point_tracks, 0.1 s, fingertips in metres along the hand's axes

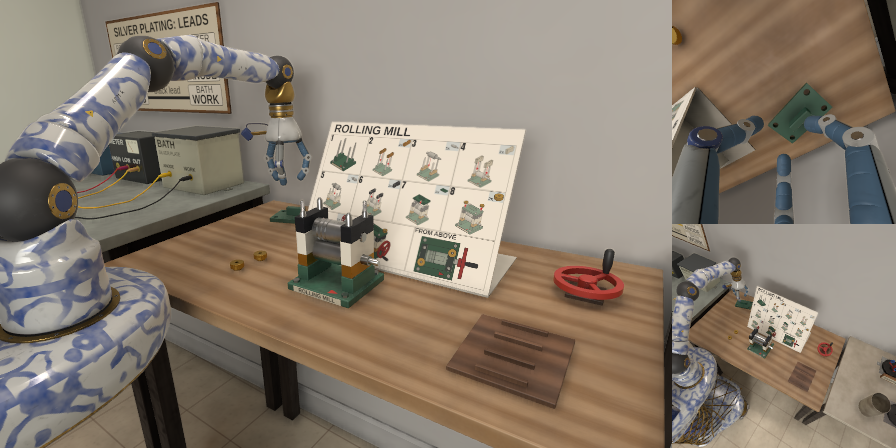R -125 -121 1114, 5 95 32, 13 -32 94, 54, tips 0 -35 147, 30 18 147, -30 17 147. Base. Camera 383, -4 -94 -33
0: (281.8, 127.6, 1.075)
1: (282.2, 178.8, 1.079)
2: (289.2, 172.3, 1.148)
3 thumb: (0.000, -0.035, 0.147)
4 index: (0.030, 0.018, 0.147)
5 middle: (-0.030, 0.017, 0.147)
base: (0.000, 0.000, 0.000)

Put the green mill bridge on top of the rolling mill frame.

0: (290.3, 138.3, 1.117)
1: (288.8, 187.5, 1.124)
2: (298.5, 180.4, 1.190)
5 middle: (-0.030, 0.018, 0.147)
